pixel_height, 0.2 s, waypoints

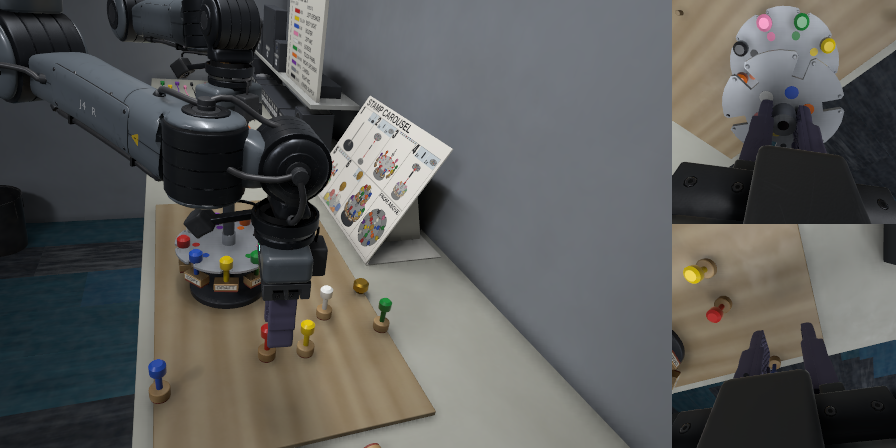R -27 366 414, 0 100 0, 21 0 -98, 34. L -142 279 691, 0 100 0, -55 0 -83, 23. Base. Camera 537, 5 48 88, 99 -11 0

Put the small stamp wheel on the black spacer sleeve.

R277323170 L229166248500500500478 B500500500
